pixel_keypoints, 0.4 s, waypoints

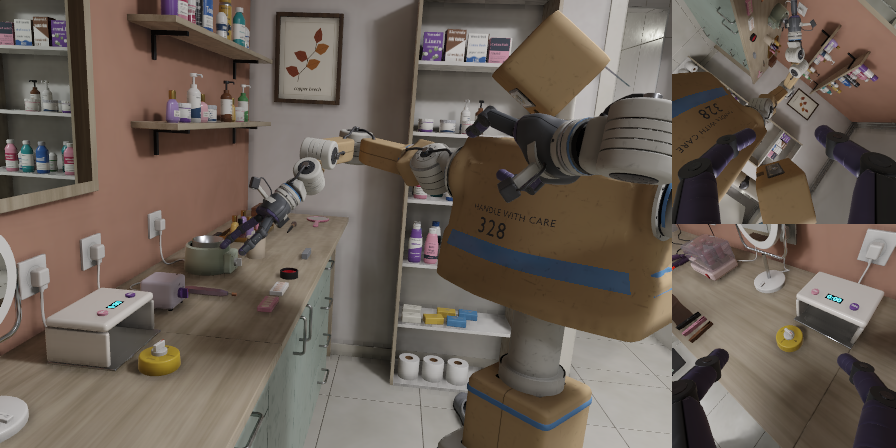R -218 48 1087, -66 67 -33, -49 -6 87, 109, tips 0 -63 146, 0 62 147. L 210 -95 685, -29 -9 95, -61 -75 -26, 58, tips 0 39 146, 0 -36 147. Camera 524, 5 -98 -21

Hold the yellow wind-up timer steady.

R416531475372591480372579499t500500500i500501500 L708396505623396502667423505t500498500i500499500
